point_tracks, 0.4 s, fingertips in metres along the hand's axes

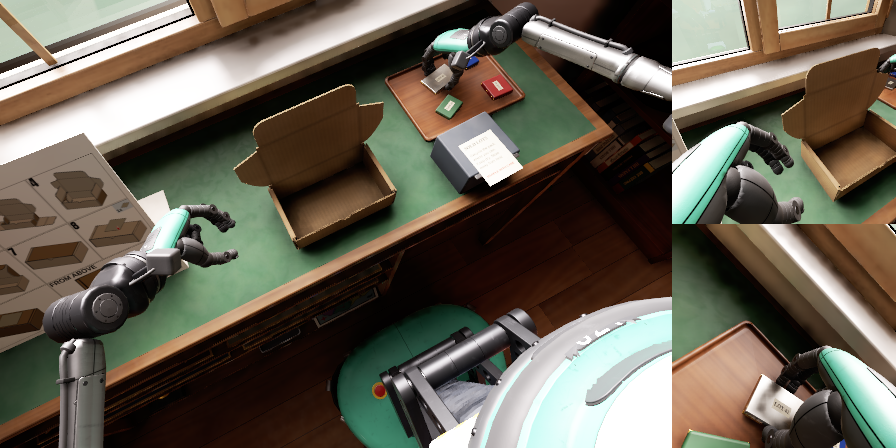R 240 -339 846, 5 36 93, -63 -71 31, 45, tips 16 18 124, 24 78 125, 6 78 125, -10 41 57, -22 41 52. L -170 23 569, 55 15 82, 29 89 -35, 33, tips 15 -22 124, 24 -71 125, 6 -71 125, -10 -40 66, -21 -40 59. Base. Camera 1476, -5 -36 -93
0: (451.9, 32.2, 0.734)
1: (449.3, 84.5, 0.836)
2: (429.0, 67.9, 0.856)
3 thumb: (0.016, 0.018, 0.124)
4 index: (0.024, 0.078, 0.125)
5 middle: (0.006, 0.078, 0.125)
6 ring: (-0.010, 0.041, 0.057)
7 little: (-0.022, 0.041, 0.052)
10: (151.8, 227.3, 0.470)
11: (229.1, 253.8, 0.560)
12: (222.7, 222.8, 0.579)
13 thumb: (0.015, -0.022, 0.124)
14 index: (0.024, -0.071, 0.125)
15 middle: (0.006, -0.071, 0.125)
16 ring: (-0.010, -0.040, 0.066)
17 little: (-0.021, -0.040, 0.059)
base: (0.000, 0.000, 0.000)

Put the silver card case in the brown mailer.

0: (453.1, 29.9, 0.729)
1: (448.2, 81.1, 0.832)
2: (432.4, 68.3, 0.848)
3 thumb: (0.016, 0.033, 0.121)
4 index: (0.022, 0.070, 0.124)
5 middle: (0.006, 0.069, 0.124)
7 little: (-0.021, 0.041, 0.052)
10: (151.8, 227.1, 0.470)
11: (229.1, 253.7, 0.560)
12: (222.7, 222.8, 0.579)
13 thumb: (0.015, -0.023, 0.124)
